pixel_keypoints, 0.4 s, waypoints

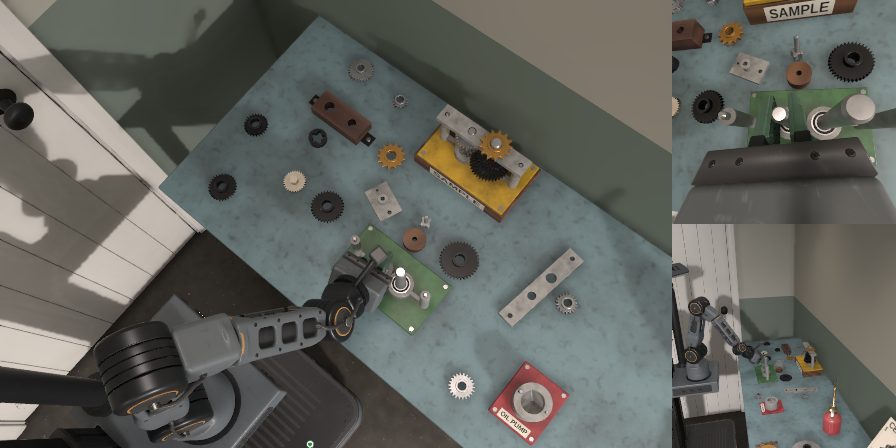R 81 64 1202, 52 -50 69, 83 50 -25, 14. Base. Camera 1251, -10 -29 -95

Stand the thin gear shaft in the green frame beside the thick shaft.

R510606501532540502554560499 B500500500
